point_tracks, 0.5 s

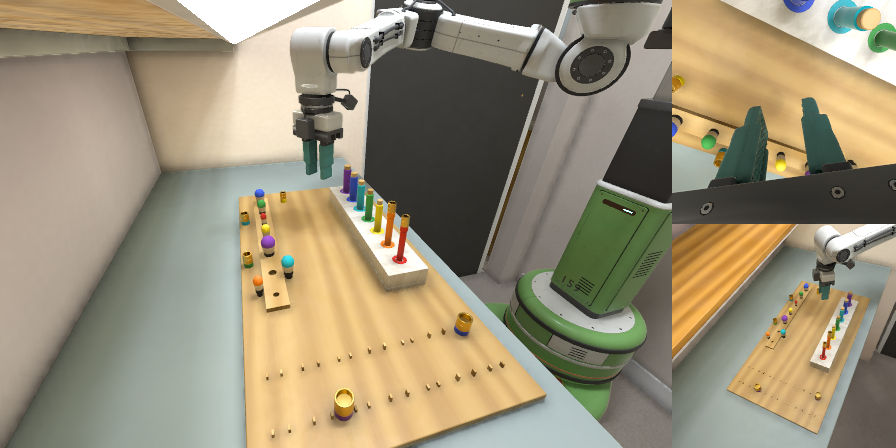R -38 -116 654, 0 86 51, 78 32 -54, 32. Camera 1293, 1 -86 -51
0: (316.1, 111.6, 0.593)
1: (309.1, 166.9, 0.668)
2: (326.8, 172.2, 0.640)

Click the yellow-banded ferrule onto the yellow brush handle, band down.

0: (285.8, 129.0, 0.687)
1: (282.7, 175.4, 0.763)
2: (296.2, 180.9, 0.734)
